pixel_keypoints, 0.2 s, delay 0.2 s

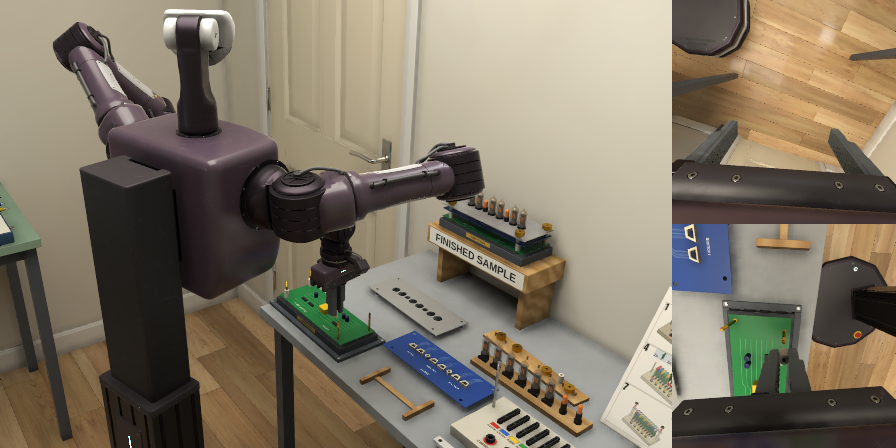R -1 190 1566, -1 90 43, -72 29 -63, 10. L -456 -34 1904, -1 91 42, -77 -27 58, 110. Base. Camera 1741, 1 -91 -42

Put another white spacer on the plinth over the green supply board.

R502557496504626495498630498 L330419500 B500500500
